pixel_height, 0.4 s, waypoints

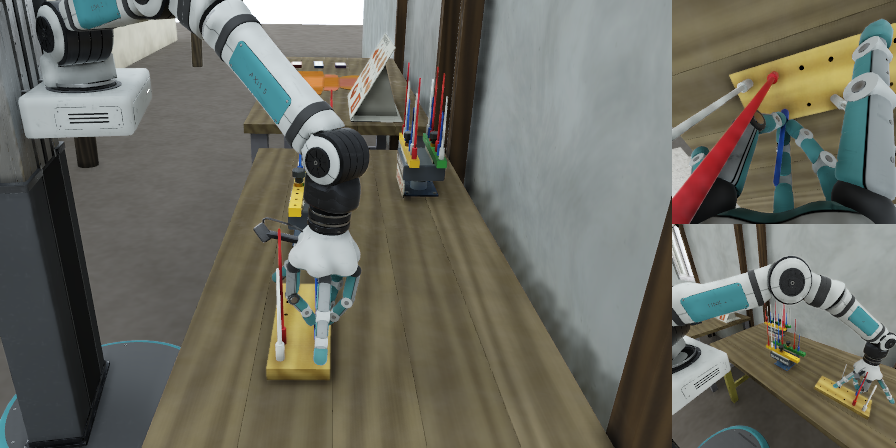R -19 490 734, -9 100 0, 93 8 35, 3, tips 0 -10 146, 107 -35 134, 6 7 147, -6 7 147, -108 -35 134. Base. Camera 561, 1 42 91, 100 -2 0

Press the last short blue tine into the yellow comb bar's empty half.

R317271146500500500497t500503499i501500500m497496498r502497498l506501504
